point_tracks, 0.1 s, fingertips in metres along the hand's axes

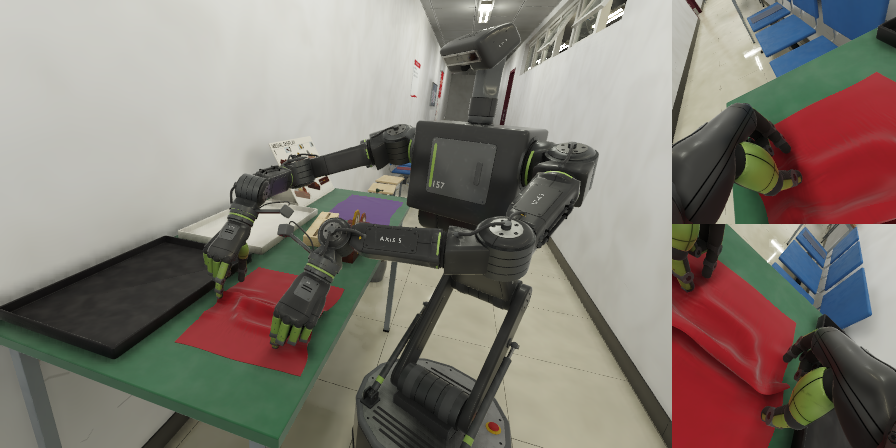R -237 136 801, -11 93 36, -34 30 -89, 43, tips 15 7 125, 15 86 126, 6 43 74, -10 40 66, -21 39 59. L -107 218 684, -32 85 41, 34 -30 89, 15, tips 15 -22 126, 15 -61 126, 6 -44 74, -10 -40 66, -22 -40 59. Base. Camera 1235, 6 -94 -33
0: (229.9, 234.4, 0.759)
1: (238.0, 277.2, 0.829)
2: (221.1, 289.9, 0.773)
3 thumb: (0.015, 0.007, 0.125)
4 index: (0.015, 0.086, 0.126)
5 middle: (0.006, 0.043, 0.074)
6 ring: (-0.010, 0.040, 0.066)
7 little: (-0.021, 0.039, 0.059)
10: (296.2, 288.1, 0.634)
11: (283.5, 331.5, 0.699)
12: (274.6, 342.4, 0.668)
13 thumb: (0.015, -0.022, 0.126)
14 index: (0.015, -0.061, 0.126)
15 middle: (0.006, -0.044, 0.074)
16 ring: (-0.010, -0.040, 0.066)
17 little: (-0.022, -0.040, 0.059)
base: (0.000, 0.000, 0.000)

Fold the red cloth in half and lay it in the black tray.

0: (229.5, 234.8, 0.758)
1: (237.7, 277.6, 0.829)
2: (220.7, 290.3, 0.773)
3 thumb: (0.015, 0.007, 0.124)
6 ring: (-0.010, 0.040, 0.065)
7 little: (-0.021, 0.039, 0.060)
10: (292.4, 294.6, 0.621)
11: (277.9, 341.0, 0.679)
12: (272.2, 348.0, 0.659)
13 thumb: (0.017, -0.036, 0.123)
15 middle: (0.006, -0.043, 0.075)
16 ring: (-0.010, -0.040, 0.065)
17 little: (-0.022, -0.040, 0.058)
